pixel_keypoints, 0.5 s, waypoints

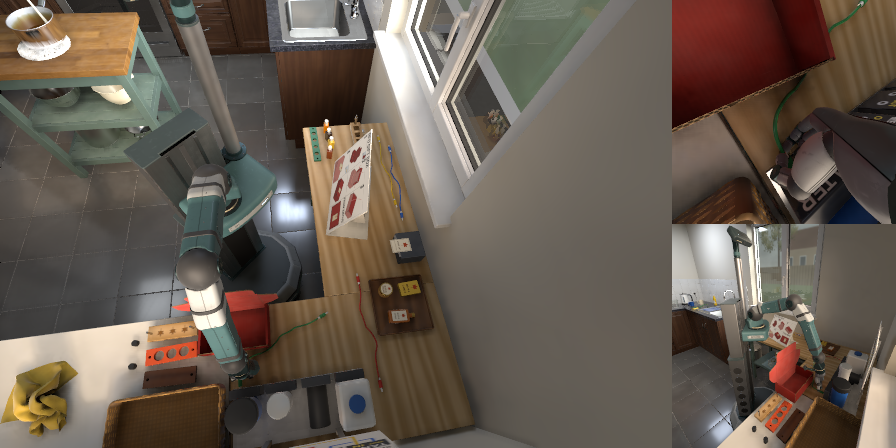R -346 554 1087, -55 71 44, 69 9 71, 0, tips 18 37 106, 19 55 107, 6 43 69. Base. Camera 2037, 6 -44 -89

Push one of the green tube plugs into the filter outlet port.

R417708497398736494407732501t501509495i502491495m500500495 B500500500
